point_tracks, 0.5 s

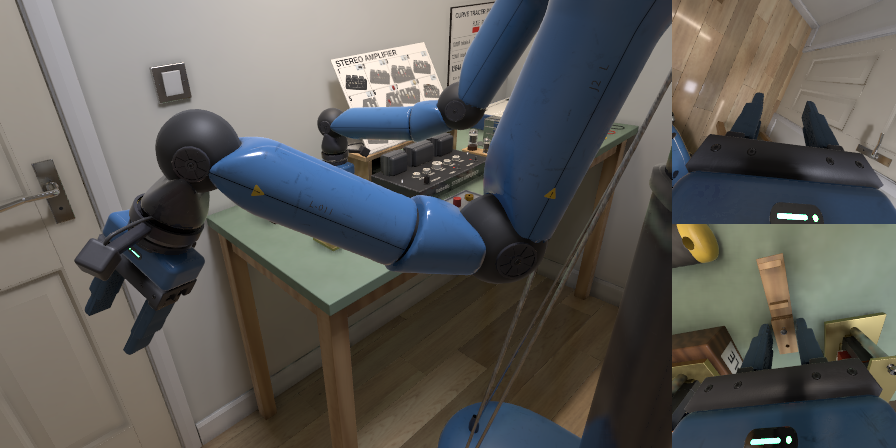R 9 -52 1182, 8 88 47, 63 32 -70, 35. L -239 107 483, -51 78 36, -77 -60 22, 54. Base. Camera 538, -7 -88 -47
0: (334.8, 161.9, 1.126)
1: (331.8, 200.9, 1.201)
2: (344.8, 206.7, 1.163)
10: (158.1, 236.4, 0.440)
11: (97.0, 298.3, 0.491)
12: (141.4, 342.0, 0.475)
base: (0.000, 0.000, 0.000)

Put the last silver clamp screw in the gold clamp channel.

0: (334.7, 161.9, 1.126)
1: (335.8, 202.7, 1.189)
2: (340.5, 204.8, 1.175)
10: (158.0, 236.5, 0.440)
11: (97.0, 298.3, 0.492)
12: (141.4, 342.0, 0.475)
